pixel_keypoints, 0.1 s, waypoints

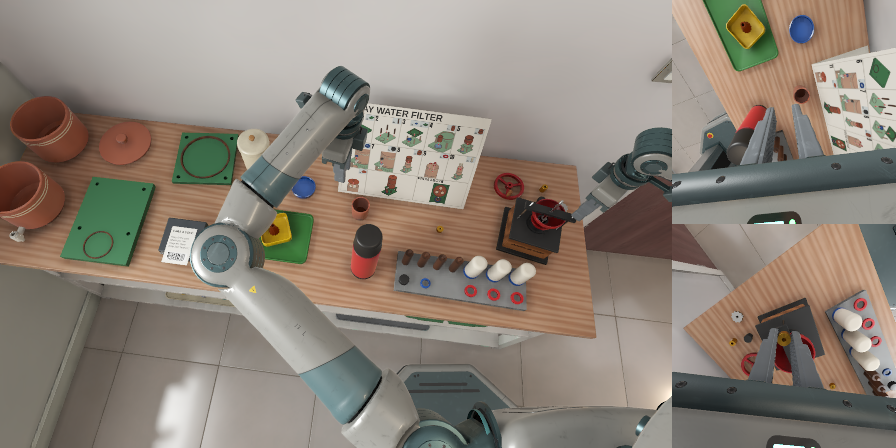R 599 -30 1016, 0 40 91, -75 60 -26, 19. L 15 -121 955, 0 40 92, 33 -87 38, 25. Base. Camera 1827, 0 -40 -92

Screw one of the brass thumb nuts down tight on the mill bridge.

R771444504744476502740483506 L506374500509408500502432500 B500500500
